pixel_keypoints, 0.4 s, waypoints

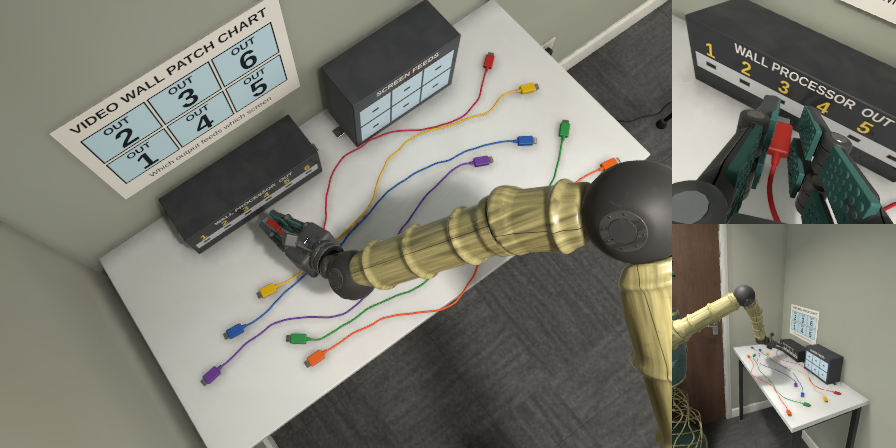R -119 6 1166, -64 -36 68, 63 -75 20, 19. Base. Camera 1185, -8 -32 -94

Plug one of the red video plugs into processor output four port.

R473539510441498515448489511 B500500500
